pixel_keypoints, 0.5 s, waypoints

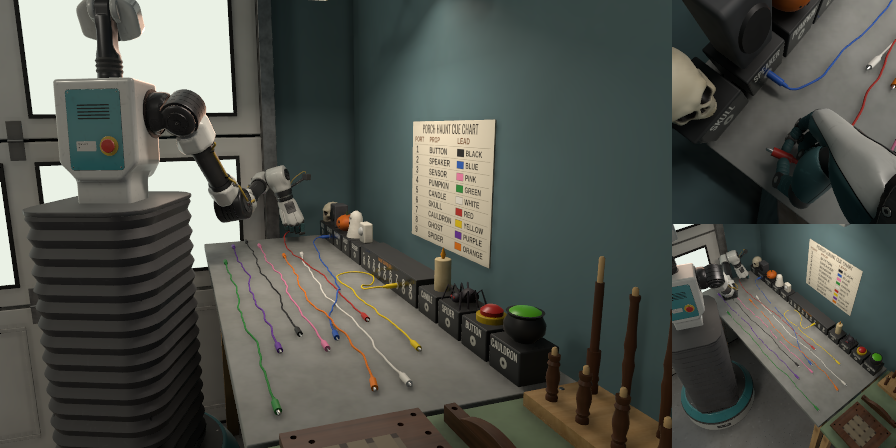R -141 28 1901, 4 68 73, 43 65 -63, 1, tips 17 35 105, 19 57 108, 7 45 63, -10 42 56, -22 41 51. Base. Camera 419, -2 -98 -19

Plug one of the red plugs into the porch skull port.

R462483509466514507466516511t501504499i501496498m500500500r500500500l500500500 B500500500
